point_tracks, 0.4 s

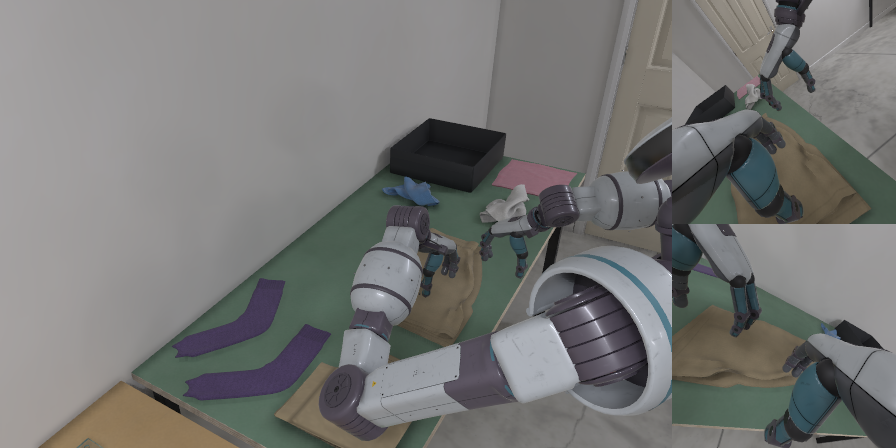R 459 107 1630, 2 85 52, -63 -40 67, 90, tips 22 4 153, 29 113 155, 6 115 154. L 270 149 1565, 4 86 50, -66 40 -64, 89, tips 21 -4 153, 30 -113 155, 6 -113 154. Base. Camera 1905, -2 -85 -52
0: (507.8, 224.7, 1.567)
1: (518.8, 270.9, 1.593)
2: (486.1, 253.3, 1.667)
3: (0.022, 0.004, 0.153)
4: (0.029, 0.113, 0.155)
5: (0.006, 0.115, 0.154)
10: (439.6, 240.8, 1.504)
11: (425.7, 289.2, 1.530)
12: (448.3, 270.1, 1.599)
13: (0.021, -0.004, 0.153)
14: (0.030, -0.113, 0.155)
15: (0.006, -0.113, 0.154)
base: (0.000, 0.000, 0.000)

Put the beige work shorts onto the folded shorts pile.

0: (502.9, 225.2, 1.577)
1: (509.6, 272.6, 1.597)
2: (486.6, 252.3, 1.681)
3: (0.021, 0.005, 0.153)
4: (0.030, 0.111, 0.154)
5: (0.006, 0.111, 0.154)
10: (421.4, 231.3, 1.557)
11: (409.6, 278.3, 1.582)
12: (430.7, 260.1, 1.652)
14: (0.030, -0.111, 0.155)
15: (0.006, -0.112, 0.154)
